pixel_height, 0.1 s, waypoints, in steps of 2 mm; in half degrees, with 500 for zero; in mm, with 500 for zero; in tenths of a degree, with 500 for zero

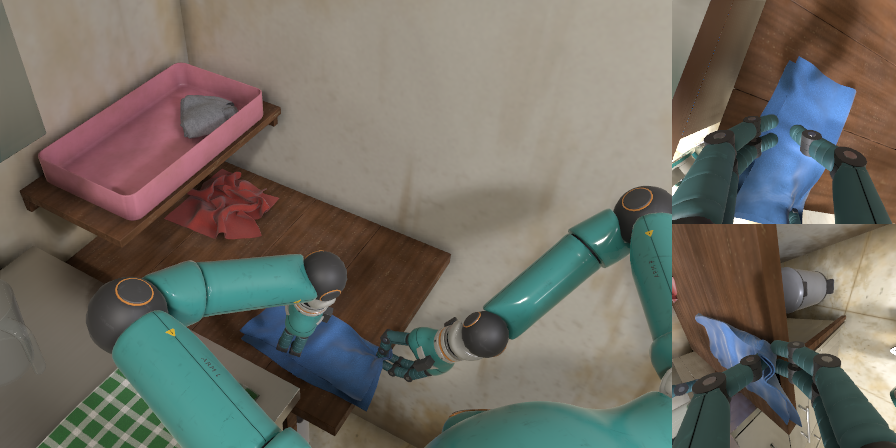R 115 1021 725, -56 77 31, 62 64 -45, 0, tips 0 -20 144, 12 -6 144, -12 -7 144. L -62 953 735, -23 94 26, 23 -21 95, 12, tips 0 15 145, 12 -14 147, -12 -14 146. Base. Camera 1848, 1 68 73, 100 -2 0

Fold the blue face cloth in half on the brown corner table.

R389361413500500501501t500510496i500494497m500495497 L279332441502527483501t500500500i500500500m500499500 B500500500
